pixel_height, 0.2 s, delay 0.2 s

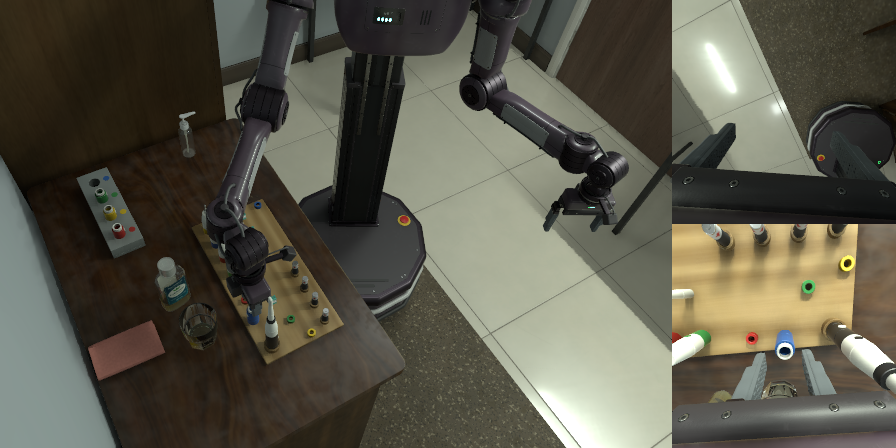R -104 1163 634, 0 100 0, 50 0 -86, 40. L 662 1150 869, 0 100 0, -100 0 -4, 110. Base. Camera 1256, 6 80 59, 100 -7 0

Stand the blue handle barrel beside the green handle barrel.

R252302090500500500500 L570225106500500500500 B500500500
